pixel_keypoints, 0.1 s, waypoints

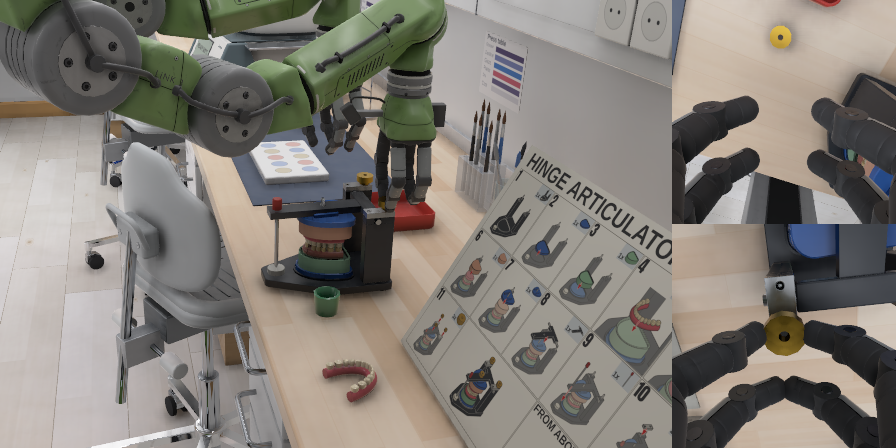R 90 -38 1076, -4 91 41, -19 -40 89, 18, tips 19 -17 146, 18 18 146, -18 6 142, -18 -6 142. L -8 -136 1237, -4 91 41, 58 35 -73, 31, tips 18 24 147, 18 -23 147, -18 -23 147, -18 24 146. Base. Camera 1396, 4 -91 -41

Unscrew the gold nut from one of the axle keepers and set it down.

R561331512562455524547450500t500513495i500480493m500493496r500507496 L497264500502380502486369499t500500500i500499500m500500500r500500500 B500500500
